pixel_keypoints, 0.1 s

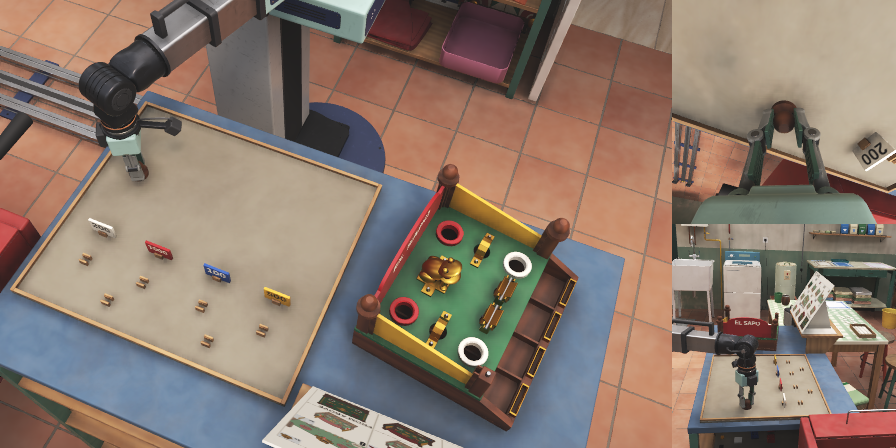R -394 -113 1341, -4 50 86, 14 86 -49, 25. Base. Camera 1147, 4 -50 -86

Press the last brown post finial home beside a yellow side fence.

R288352488303398487302419491 B500500500
